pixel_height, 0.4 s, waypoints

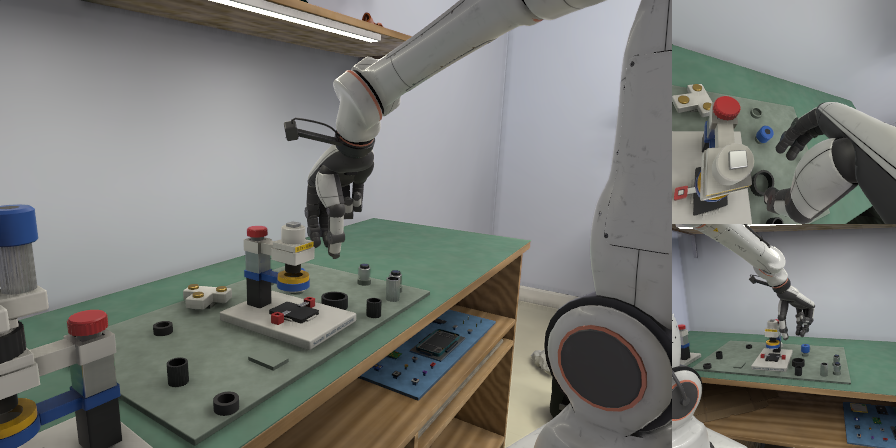R -14 215 850, 0 100 -1, -29 1 96, 57, tips 21 27 176, 33 106 178, 9 106 178, -14 57 94, -31 56 85. Base. Camera 359, 0 21 98, 100 -1 0

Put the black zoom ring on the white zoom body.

R335290042501464501499t500501500i500499500m500499500r500500500l500500500 B500500500
